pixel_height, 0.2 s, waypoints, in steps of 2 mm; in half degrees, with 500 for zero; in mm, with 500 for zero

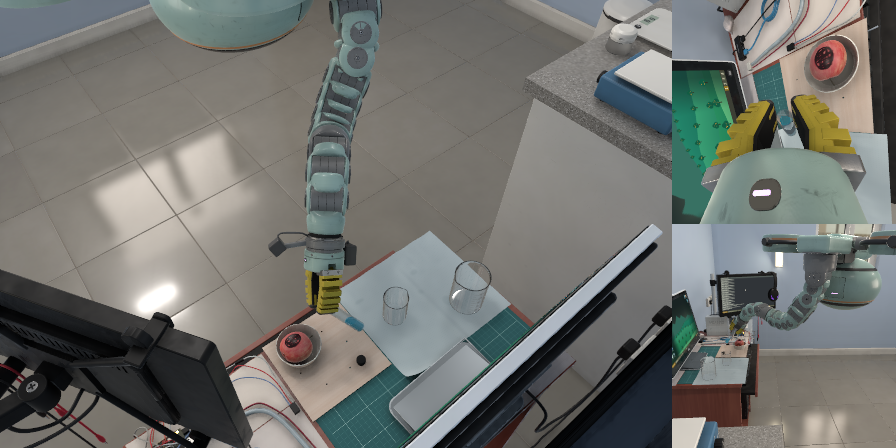R -55 796 467, -8 73 -68, -44 58 68, 16. Camera 1711, -3 77 63, 100 4 0

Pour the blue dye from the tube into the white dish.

R297319443505542471496
